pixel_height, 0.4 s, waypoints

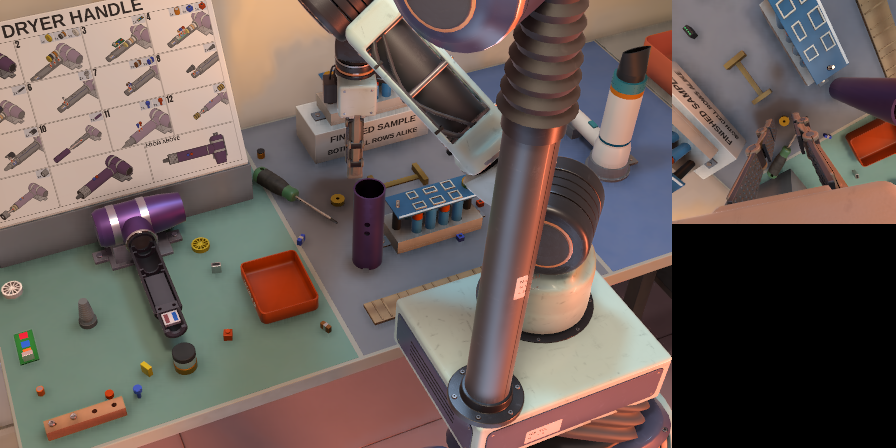R 31 1020 1248, 0 100 0, 7 0 -100, 30. Base. Camera 1125, 0 68 73, 100 0 0

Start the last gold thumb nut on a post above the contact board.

R338174066500458500500 B500500500
